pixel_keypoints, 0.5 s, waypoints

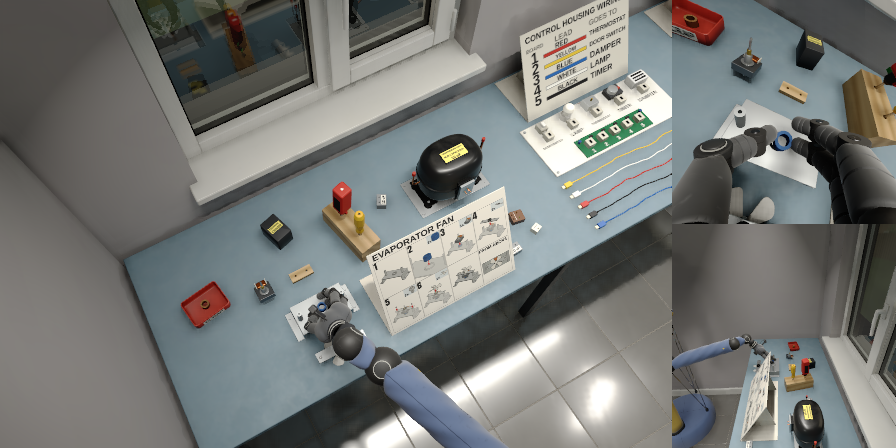R -44 226 1628, -28 -21 94, 67 -74 3, 18, tips 0 -21 176, 15 19 178, -15 21 178. Base. Camera 1642, -4 -44 -89

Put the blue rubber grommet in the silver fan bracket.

R494644500480625501485616500t500503499i500497499m500494498
